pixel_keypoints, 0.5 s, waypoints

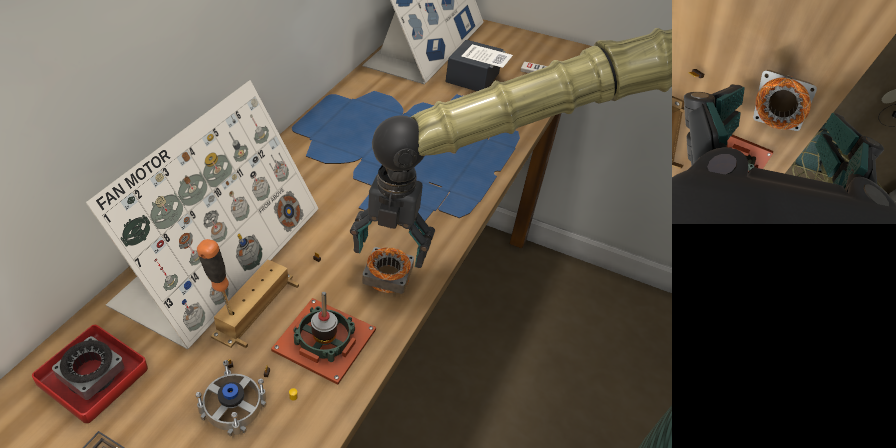R 99 45 1194, 0 74 67, 95 22 -24, 100. Camera 921, 0 -74 -68

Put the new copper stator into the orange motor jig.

R556489530520549528583572529
